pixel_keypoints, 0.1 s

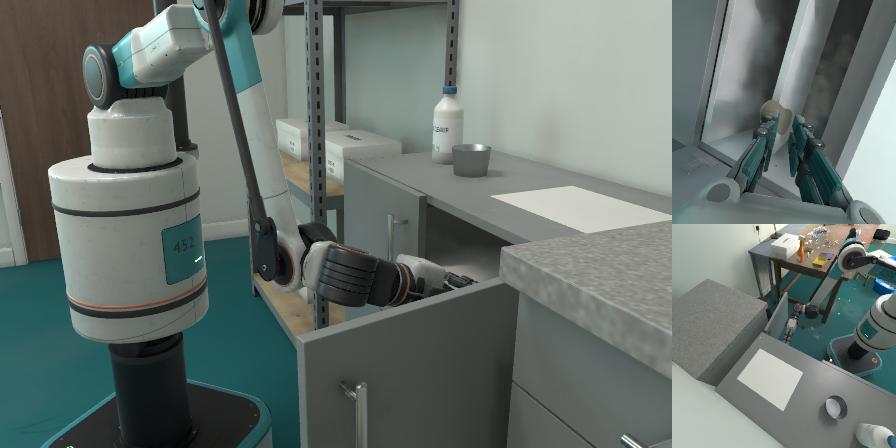R 218 120 938, 81 20 56, 30 -95 -9, 21. Camera 443, -2 -95 -30

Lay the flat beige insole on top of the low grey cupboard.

R564617496615656497626604495
